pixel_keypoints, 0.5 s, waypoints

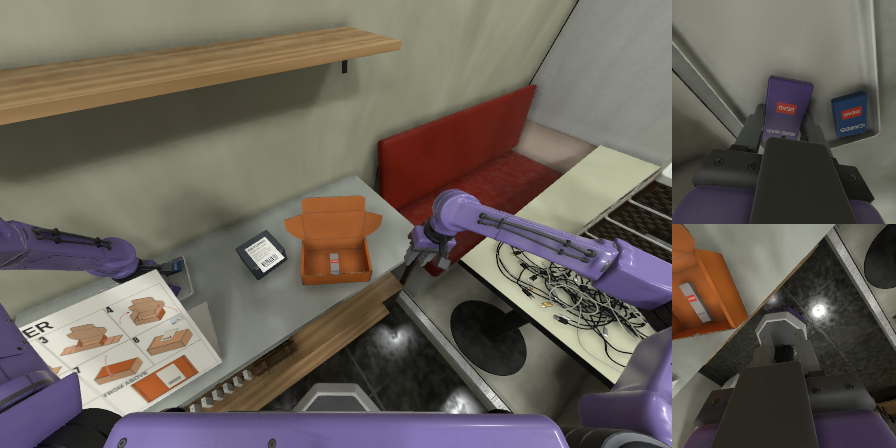R 223 100 632, -14 62 77, 99 9 11, 32. L -541 214 693, 0 65 76, 6 -76 65, 51. Base. Camera 684, 0 -65 -76

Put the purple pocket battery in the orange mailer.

R598514500 L296545432331565438318593445 B500500500
